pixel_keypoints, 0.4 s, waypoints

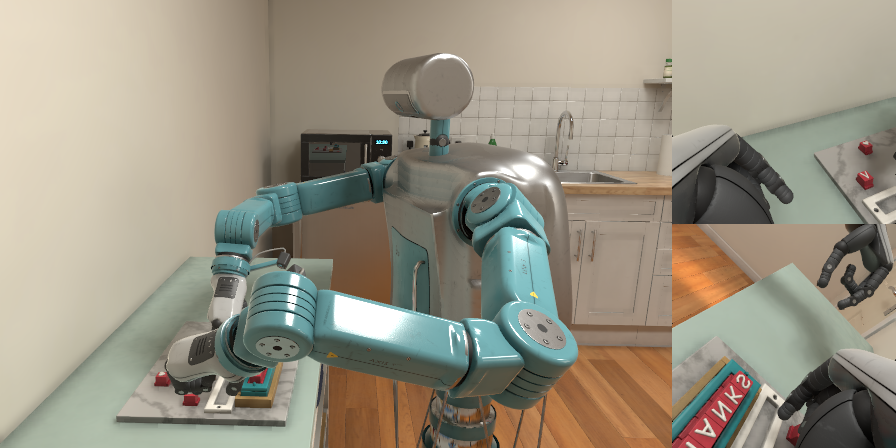R -176 224 902, -5 97 24, -8 23 -97, 29, tips 15 16 124, 15 77 125, 6 43 74. L -154 206 688, 1 66 75, 100 2 -3, 16, tips 15 -25 125, 15 -69 126, 7 -43 74. Base. Camera 490, 1 -97 -23

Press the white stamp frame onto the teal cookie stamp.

R392604490393697489387718488t500500500i500499500m500500500 L358670500390742500366741500t500500500i500500500m500500500 B500500500
